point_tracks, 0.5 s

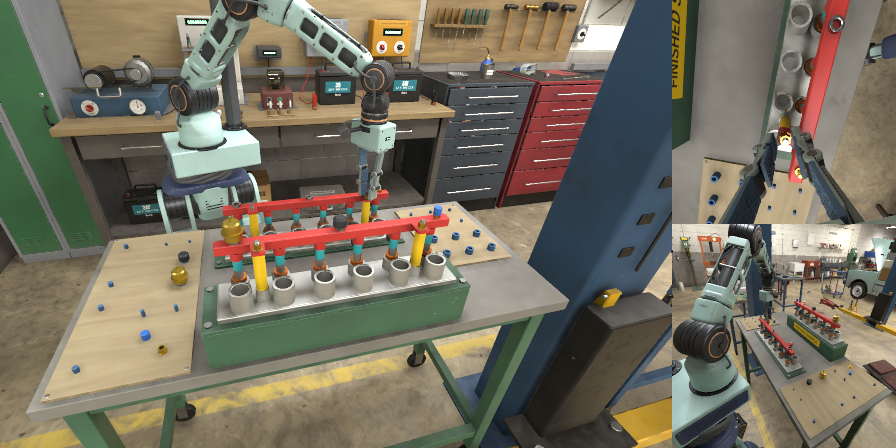R 85 -91 921, -3 85 53, -66 -42 62, 23. Base. Camera 567, 3 -84 -54
0: (370.7, 145.3, 0.857)
1: (372.8, 191.7, 0.907)
2: (361.0, 185.9, 0.934)
base: (0.000, 0.000, 0.000)

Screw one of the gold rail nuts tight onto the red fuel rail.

0: (370.9, 145.3, 0.857)
1: (374.6, 188.1, 0.926)
2: (359.1, 189.2, 0.917)
